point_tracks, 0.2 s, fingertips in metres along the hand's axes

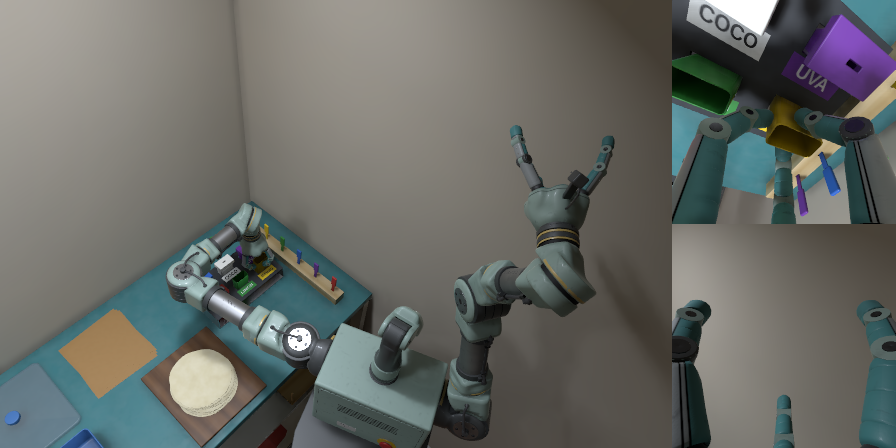R 362 -116 853, 17 -85 50, 86 37 34, 142, tips 0 -82 147, 71 41 147, -71 41 147. L -266 129 1743, 1 62 79, -32 -75 59, 26, tips 0 20 146, 17 -10 146, -20 -12 146. Base. Camera 1533, 7 -64 -76
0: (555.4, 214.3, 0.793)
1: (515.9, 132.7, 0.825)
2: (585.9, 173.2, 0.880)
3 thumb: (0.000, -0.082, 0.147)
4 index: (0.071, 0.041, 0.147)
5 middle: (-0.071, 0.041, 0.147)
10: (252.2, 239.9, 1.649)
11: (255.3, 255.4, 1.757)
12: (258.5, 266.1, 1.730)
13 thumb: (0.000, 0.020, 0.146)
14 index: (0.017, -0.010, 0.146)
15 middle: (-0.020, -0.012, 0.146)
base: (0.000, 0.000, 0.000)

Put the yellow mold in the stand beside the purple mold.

0: (555.3, 214.5, 0.793)
1: (515.7, 132.8, 0.825)
2: (585.8, 173.2, 0.880)
10: (252.9, 242.7, 1.659)
11: (256.1, 259.5, 1.763)
12: (258.3, 266.8, 1.745)
13 thumb: (0.000, 0.009, 0.141)
14 index: (0.007, -0.004, 0.140)
15 middle: (-0.005, -0.001, 0.138)
